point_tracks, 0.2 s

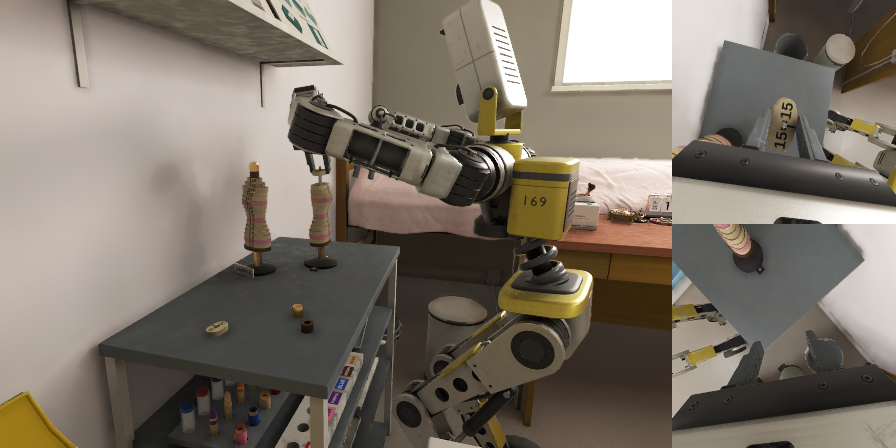R 93 -167 1397, -25 97 -2, -69 -16 70, 60. L -45 -157 1156, 14 73 67, 96 7 -28, 34. Base. Camera 391, 0 -97 -23
0: (371.0, 139.9, 1.399)
1: (371.1, 174.8, 1.369)
2: (353.9, 173.0, 1.425)
10: (311.6, 129.8, 1.076)
11: (328.4, 167.7, 1.149)
12: (310.1, 167.1, 1.164)
base: (0.000, 0.000, 0.000)

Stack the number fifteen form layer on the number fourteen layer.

0: (371.1, 139.9, 1.399)
1: (371.2, 174.9, 1.369)
2: (353.9, 173.0, 1.425)
10: (311.7, 137.0, 1.081)
11: (328.1, 174.4, 1.153)
12: (310.3, 173.7, 1.168)
